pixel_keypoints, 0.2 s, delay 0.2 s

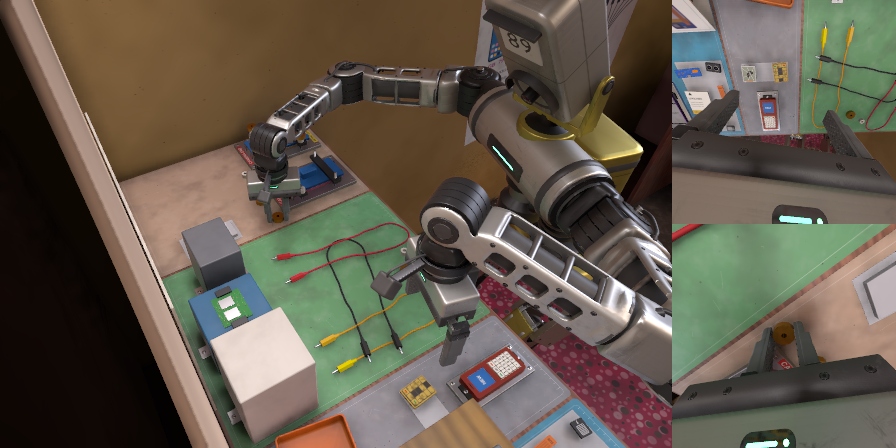R -133 -19 1113, 0 70 71, -99 11 -10, 26. L 130 134 677, 1 70 71, -28 -68 67, 110. Base. Camera 794, -1 -70 -71

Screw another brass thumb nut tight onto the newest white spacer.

R435415486445475486436477488 L605559500 B500500500
